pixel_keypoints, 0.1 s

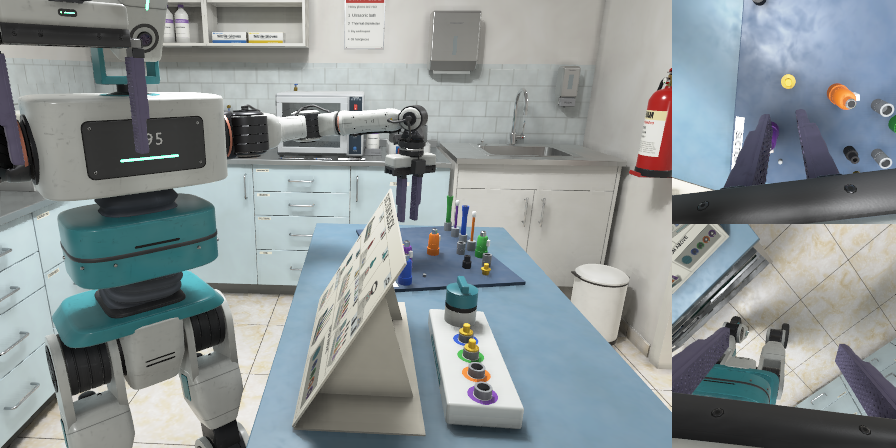R -311 -93 592, -1 95 30, -78 18 -59, 128. L 191 -21 1290, -1 95 30, 90 -12 42, 30. Base. Camera 495, 1 -95 -30

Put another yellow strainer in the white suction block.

R233231500 L570429525575491523560494524 B500500500
